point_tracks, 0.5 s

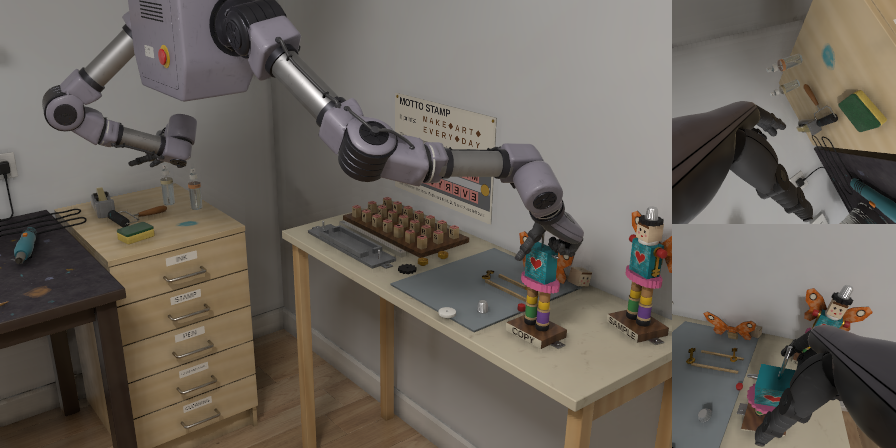R 430 58 1585, -17 75 64, 93 -10 36, 69, tips 15 -12 123, 25 100 126, 5 43 74, -11 40 66, -27 38 59. L -553 -177 2202, -89 38 26, -23 13 -97, 96, tips 15 12 123, 26 -105 124, 5 -106 125, -16 -106 122, -40 -102 103. Base. Camera 1643, -3 -93 -37
0: (564.7, 207.1, 1.508)
1: (525.5, 253.8, 1.568)
2: (561.2, 248.9, 1.601)
3: (0.015, -0.012, 0.123)
4: (0.025, 0.100, 0.126)
5: (0.005, 0.043, 0.074)
6: (-0.011, 0.040, 0.066)
7: (-0.027, 0.038, 0.059)
10: (176.7, 144.1, 2.171)
11: (131.9, 162.1, 2.146)
12: (151.0, 160.0, 2.258)
13: (0.015, 0.012, 0.123)
14: (0.026, -0.105, 0.124)
15: (0.005, -0.106, 0.125)
16: (-0.016, -0.106, 0.122)
17: (-0.040, -0.102, 0.103)
base: (0.000, 0.000, 0.000)

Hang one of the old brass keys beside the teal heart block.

0: (561.9, 168.7, 1.496)
1: (526.5, 218.9, 1.552)
2: (551.8, 214.0, 1.585)
3: (0.015, 0.003, 0.124)
4: (0.024, 0.088, 0.123)
6: (-0.012, 0.040, 0.066)
7: (-0.027, 0.038, 0.060)
10: (176.8, 144.1, 2.171)
11: (132.0, 162.2, 2.146)
12: (151.0, 160.1, 2.258)
